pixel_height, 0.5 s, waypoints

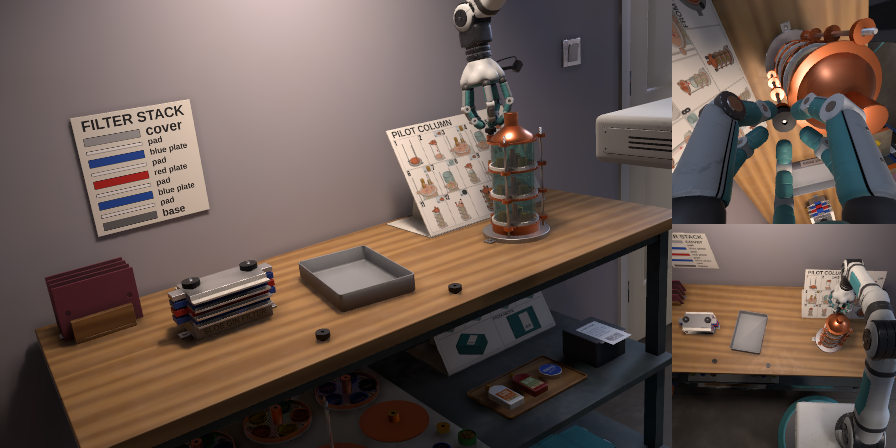R 347 242 1557, 8 99 -13, -63 -5 -77, 34, tips 0 -25 146, 23 -8 146, 15 21 146, -15 20 146, -24 -8 146. Base. Camera 515, -3 28 96, 99 12 0

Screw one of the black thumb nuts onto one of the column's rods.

R489127258490386514501t500500500i500500500m500499500r500499500l500500500 B500500500
